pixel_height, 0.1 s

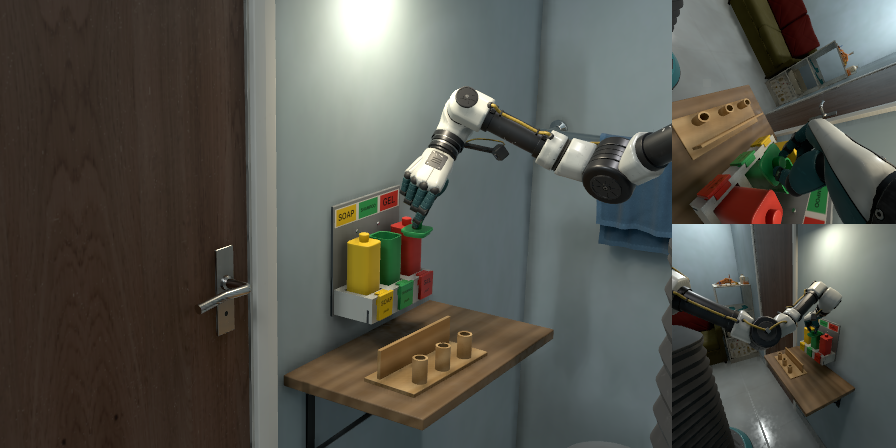R 163 505 1879, -33 94 9, -32 -2 -95, 4, tips 15 34 123, 16 61 125, 6 45 63, -10 42 56, -22 41 51. Base. Camera 753, 0 26 96, 100 -1 0

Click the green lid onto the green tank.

R395213259500508500496t506541476i509458473m500500500r500500500l500500500 B500500500
